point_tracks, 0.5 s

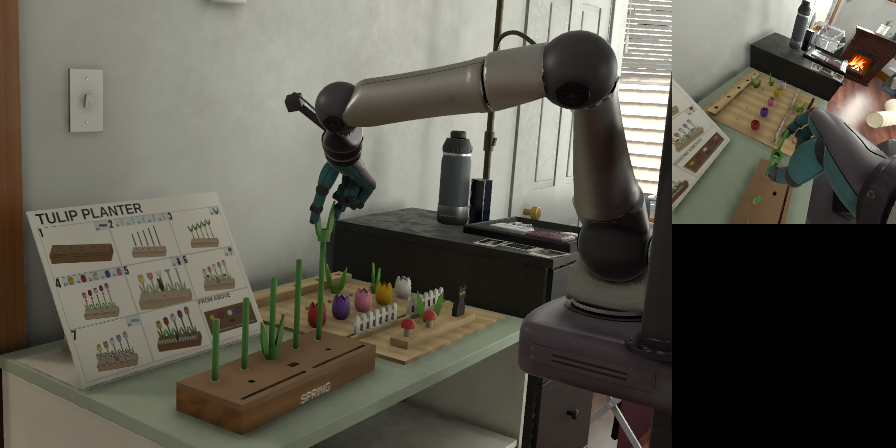R -15 -18 1370, -36 86 36, 56 -11 82, 33, tips 15 13 125, 15 77 125, 6 45 62, -10 43 56, -22 42 50. Base. Camera 495, 5 -98 -17
0: (351.6, 150.5, 1.327)
1: (317.2, 214.4, 1.348)
2: (334.7, 211.3, 1.392)
3: (0.015, 0.013, 0.125)
4: (0.015, 0.077, 0.125)
5: (0.006, 0.045, 0.062)
6: (-0.010, 0.043, 0.056)
7: (-0.022, 0.042, 0.050)
base: (0.000, 0.000, 0.000)

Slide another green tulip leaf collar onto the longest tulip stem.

0: (351.5, 157.5, 1.328)
1: (319.8, 220.7, 1.356)
2: (332.4, 218.3, 1.388)
3: (0.015, 0.026, 0.123)
4: (0.016, 0.066, 0.124)
5: (0.006, 0.044, 0.063)
6: (-0.010, 0.042, 0.056)
7: (-0.021, 0.041, 0.051)
